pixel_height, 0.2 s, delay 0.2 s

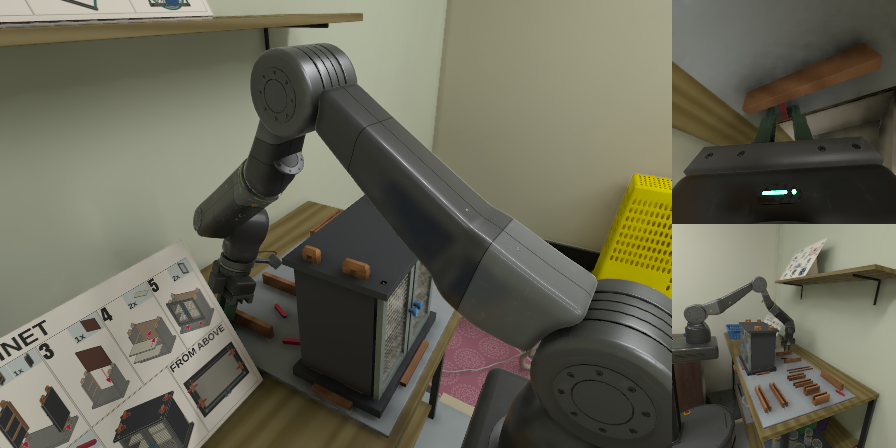R -251 581 644, -30 92 -24, 62 -1 -78, 22. Base. Camera 614, -1 48 88, 100 2 0

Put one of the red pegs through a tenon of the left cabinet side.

R220324025500500500478 B500500500
